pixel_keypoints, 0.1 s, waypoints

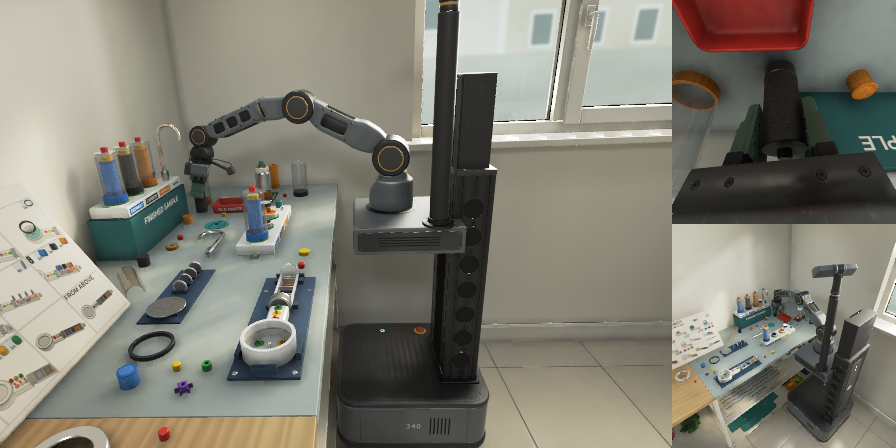R -467 -108 1364, -20 94 28, 21 32 -92, 37. Base. Camera 427, -4 -94 -35

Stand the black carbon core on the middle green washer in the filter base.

R363357471360409470358413476 B500500500
